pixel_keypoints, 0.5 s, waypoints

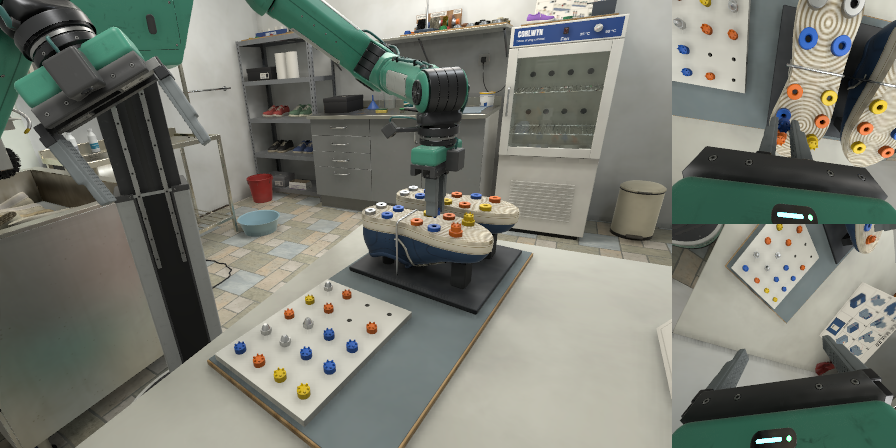R -199 -65 389, 52 82 23, 83 -55 10, 110. L 188 -32 684, 7 92 39, 64 -34 69, 17. Base. Camera 439, -7 -92 -38

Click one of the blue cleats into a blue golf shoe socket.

R241256500 L599407522599495510594501528 B500500500
